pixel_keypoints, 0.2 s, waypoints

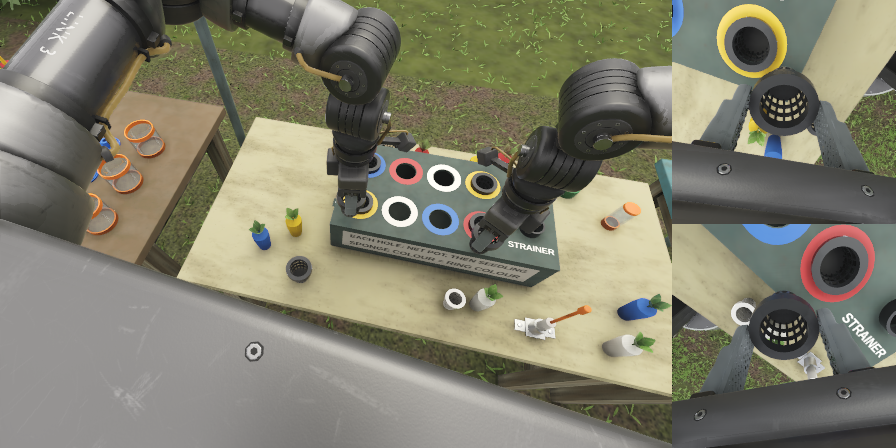R 286 18 598, 0 49 87, 72 -61 34, 57. L 30 -56 628, 0 49 87, -7 87 -49, 56. Base. Camera 719, 0 -49 -87

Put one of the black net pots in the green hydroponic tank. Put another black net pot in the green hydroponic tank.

R700445510655518511675483507 L551389516542473517543430511 B500500500
